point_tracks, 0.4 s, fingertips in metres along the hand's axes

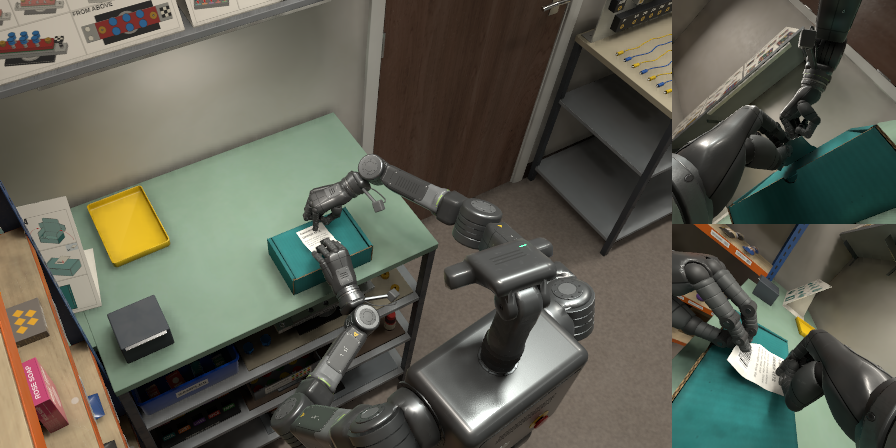R -54 8 1793, -32 67 67, -89 2 -45, 0, tips 21 44 80, 17 47 124, 6 43 74, -10 40 66, -22 38 59. L -19 58 1737, -41 -43 81, 15 84 52, 0, tips 16 -44 123, 21 -53 126, 4 -53 123, -11 -45 119, -27 -50 109. Base. Camera 2360, 2 -62 -78
0: (329.1, 194.0, 1.713)
1: (318.0, 225.8, 1.798)
2: (311.1, 226.0, 1.789)
3 thumb: (0.021, 0.044, 0.080)
4 index: (0.017, 0.047, 0.124)
5 middle: (0.006, 0.043, 0.074)
6 ring: (-0.010, 0.040, 0.066)
7 little: (-0.022, 0.038, 0.059)
10: (347.5, 268.6, 1.640)
11: (328.1, 249.2, 1.743)
12: (326.9, 242.7, 1.732)
13 thumb: (0.016, -0.044, 0.123)
14 index: (0.021, -0.053, 0.126)
15 middle: (0.004, -0.053, 0.123)
16 ring: (-0.011, -0.045, 0.119)
17 little: (-0.027, -0.050, 0.109)
base: (0.000, 0.000, 0.000)

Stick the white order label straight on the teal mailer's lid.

0: (328.7, 194.8, 1.717)
1: (317.6, 226.5, 1.801)
2: (310.8, 226.7, 1.792)
4 index: (0.018, 0.047, 0.124)
10: (347.4, 268.7, 1.641)
11: (328.1, 249.3, 1.743)
12: (326.9, 242.8, 1.732)
13 thumb: (0.019, -0.074, 0.107)
14 index: (0.018, -0.026, 0.111)
15 middle: (0.005, -0.040, 0.115)
